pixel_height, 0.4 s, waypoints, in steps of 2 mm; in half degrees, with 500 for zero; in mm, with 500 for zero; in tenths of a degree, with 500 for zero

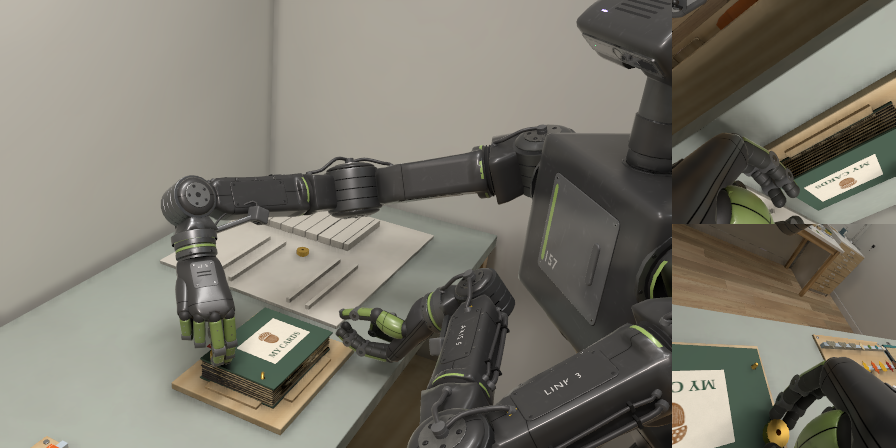R -131 612 848, 4 100 -3, 35 -4 -94, 18, tips 15 29 124, 23 62 125, 7 62 125, -10 40 62, -21 39 56. L 56 590 903, -91 0 42, -5 -99 -11, 14, tips 15 -32 124, 24 -61 125, 6 -61 125, -10 -40 66, -22 -40 59. Base. Camera 1528, 3 42 90, 100 -7 0

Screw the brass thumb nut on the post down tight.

R218349458503574498485t500511497i500496499m500495498r500500495l500501497 L347323469500499499501t500500500i500500500m500500499r500500500l500500500 B500500500
